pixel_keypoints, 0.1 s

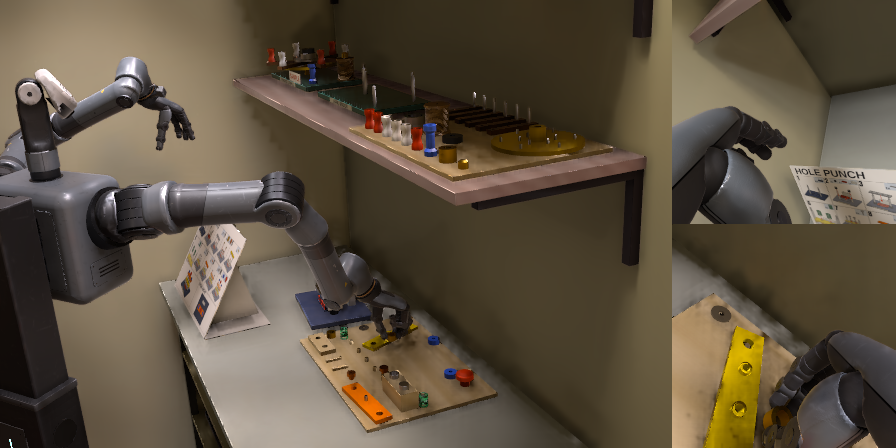R 137 268 1977, 7 94 33, 93 -18 32, 15, tips 17 29 123, 25 60 125, 6 62 125, -13 40 61. L -436 -225 2152, 7 94 33, -49 32 -81, 96, tips 17 13 122, 29 -106 123, 6 -107 125, -18 -107 121. Base. Camera 1779, -7 -94 -33

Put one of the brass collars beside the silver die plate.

R544573508542640509550637507t501510498i499494498m500494498r500501497 L332308500 B500500500
